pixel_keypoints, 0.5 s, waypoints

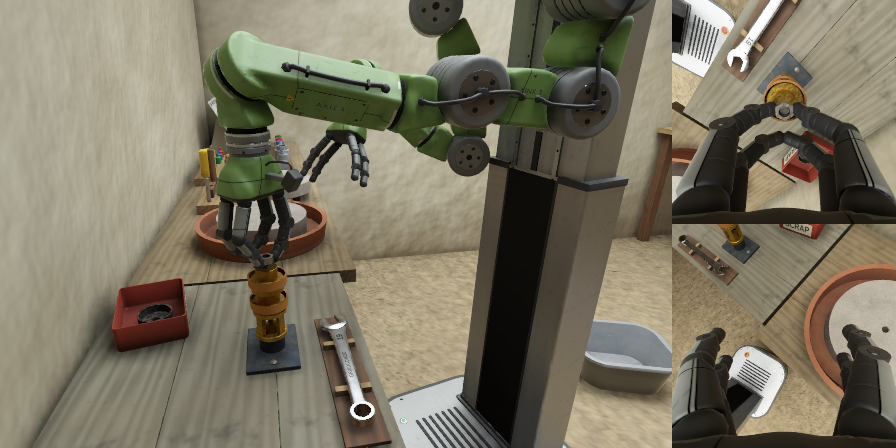R -7 -109 961, -28 94 -16, -78 -13 61, 126, tips 18 -74 147, 18 74 147, -18 74 147, -18 -74 147. L -115 43 625, 1 94 35, -63 28 -72, 13, tips 19 15 147, 18 -15 146, -18 -5 142, -18 6 142. Base. Camera 425, -1 -93 -36

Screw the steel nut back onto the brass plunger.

R511356500522430500472424500 L429422510428538532440539487t500484493i500522490m500511495r500489495
